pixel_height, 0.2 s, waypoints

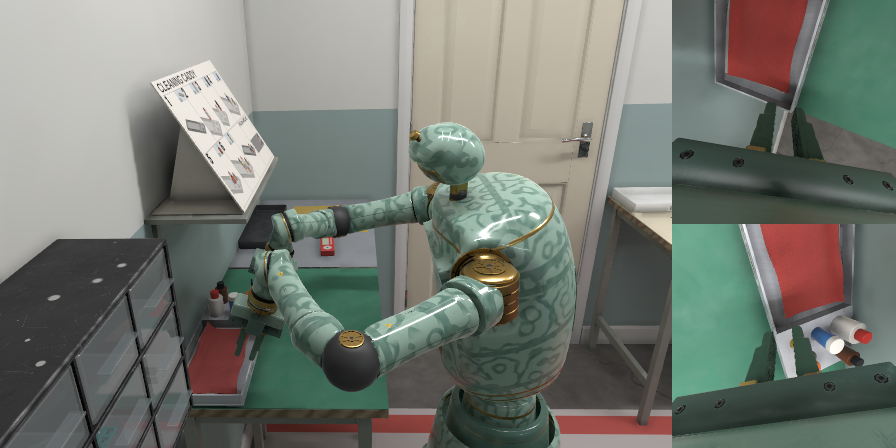R -201 674 1135, -36 93 3, -93 -36 3, 20. L -208 673 918, -36 93 2, 93 36 -2, 20. Base. Camera 788, -1 39 92, 100 3 0

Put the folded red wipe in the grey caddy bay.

R265297116500500498500 L249349118500500498500 B500500500
